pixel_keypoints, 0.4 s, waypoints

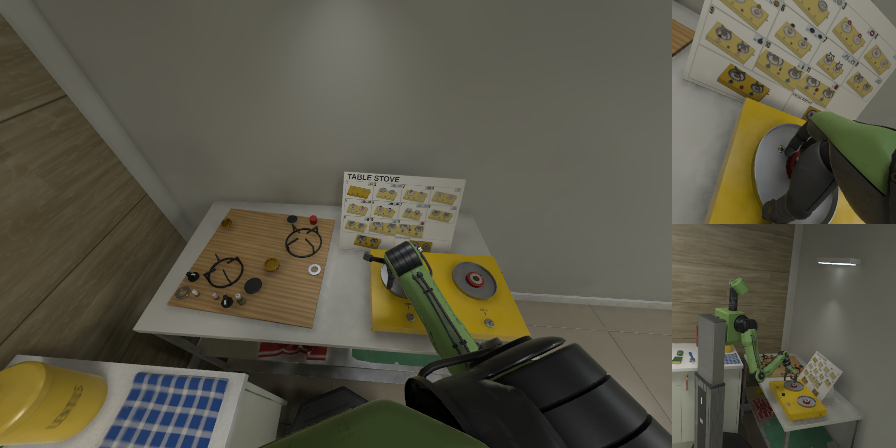R 182 168 718, -2 77 64, 43 -57 70, 43, tips 15 8 124, 14 88 126, 6 44 74, -10 40 66. Base. Head -18 48. Camera 1585, 0 -67 -74

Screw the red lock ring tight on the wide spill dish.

R563533517563583514563560515t500500500i501498500m500500500r500500499 B500500500
